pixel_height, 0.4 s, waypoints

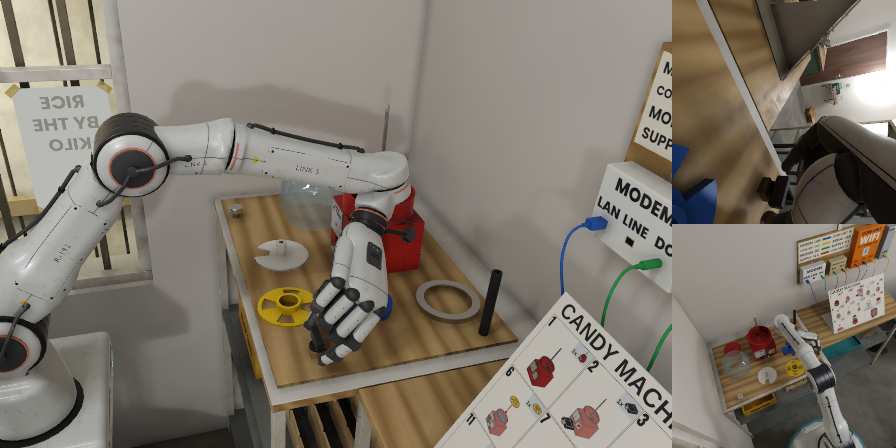R 8 657 742, -59 79 -18, 29 0 -96, 41, tips 21 24 176, 21 109 178, 9 62 106, -14 57 94, -30 55 84. Base. Camera 701, 3 51 86, 100 -5 0

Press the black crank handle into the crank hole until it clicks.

R320337044500500500482t500513500i500486500m500500500r500500499l500501499 B500500500
